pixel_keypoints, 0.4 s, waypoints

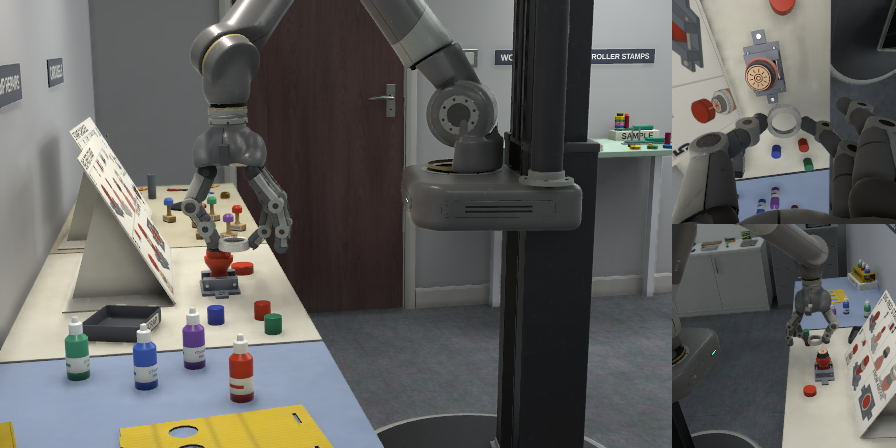R -162 19 1422, 2 98 20, 100 -2 -3, 41, tips 0 -33 175, 30 78 179, 0 31 177, -30 78 179. Camera 399, -1 -98 -20

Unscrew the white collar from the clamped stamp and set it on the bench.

R407459481397572482424573478t500531488i500500500m500453478r500500500
